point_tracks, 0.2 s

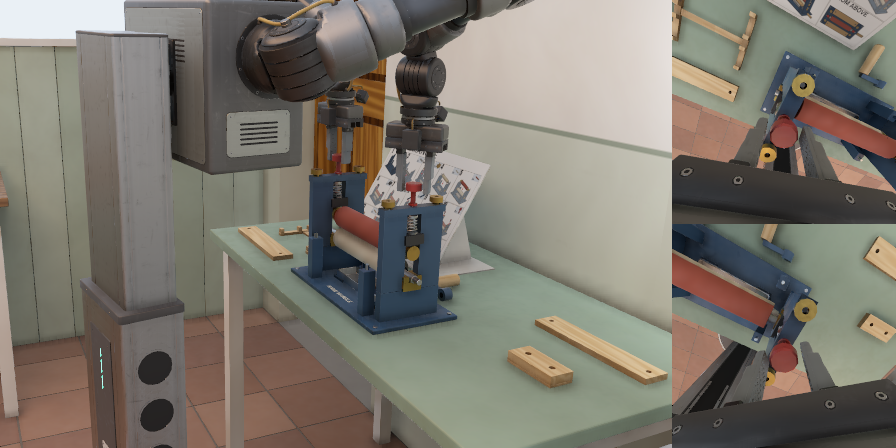R 150 -73 1404, -3 96 27, 92 13 -36, 40. L 7 -155 1678, -2 96 27, 63 22 -75, 40. Base. Camera 582, 3 -96 -27
0: (416.8, 122.9, 1.371)
1: (397.9, 183.4, 1.415)
2: (428.1, 186.9, 1.393)
10: (339.3, 103.2, 1.646)
11: (346.3, 157.7, 1.655)
12: (329.8, 153.7, 1.700)
base: (0.000, 0.000, 0.000)

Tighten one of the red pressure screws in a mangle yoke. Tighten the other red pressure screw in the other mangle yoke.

0: (417.0, 123.0, 1.370)
1: (397.6, 185.1, 1.400)
2: (428.4, 185.3, 1.407)
10: (339.4, 103.2, 1.645)
11: (350.2, 156.9, 1.667)
12: (325.9, 154.5, 1.689)
